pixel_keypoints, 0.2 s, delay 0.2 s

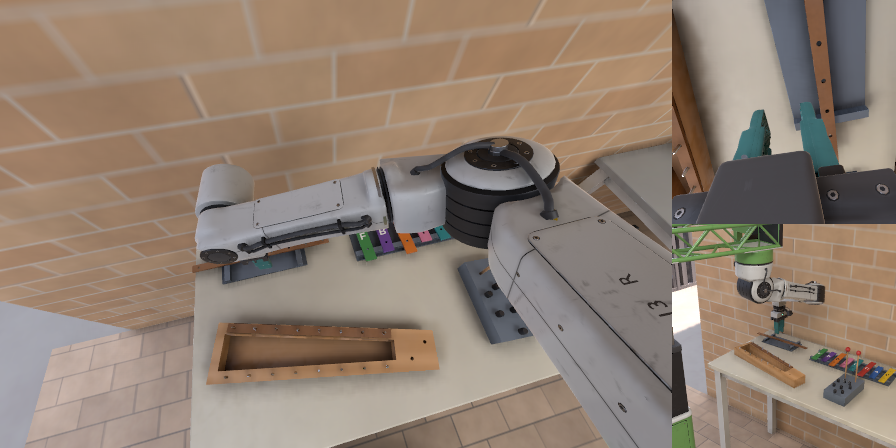R -161 72 573, 1 51 86, -20 -84 50, 31. Base. Camera 1422, 0 -51 -86

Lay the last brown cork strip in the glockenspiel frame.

R400477544418534539416506536
